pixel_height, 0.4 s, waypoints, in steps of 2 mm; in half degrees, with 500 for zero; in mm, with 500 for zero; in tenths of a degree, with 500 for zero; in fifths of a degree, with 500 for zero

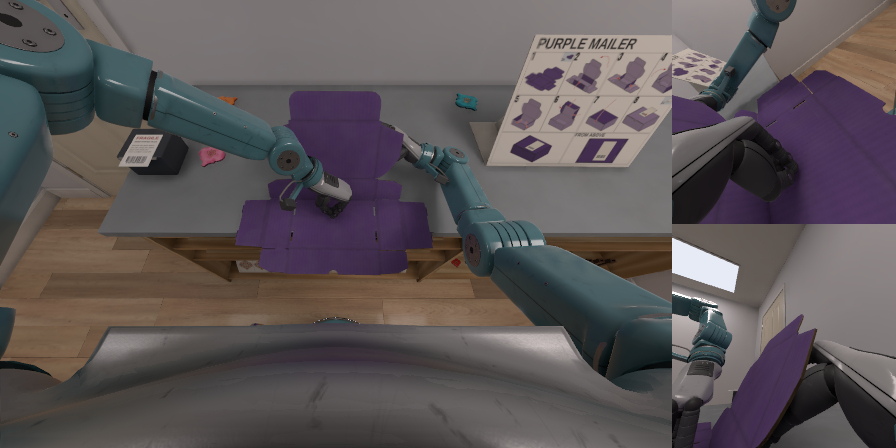R 71 421 411, -93 31 -19, -37 -73 58, 96, tips 15 -14 120, 21 106 124, 4 106 125. L -9 505 289, -9 99 -7, -98 -10 -15, 0, tips 13 -39 120, 22 -46 124, 3 -48 123. Base. Head 0 63. Camera 1281, 0 89 45, 100 0 0

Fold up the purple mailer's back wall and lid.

R360158432517488493500t502498499i500500500 L330216382512501497500t501500500i500498501m499494503 B500500500
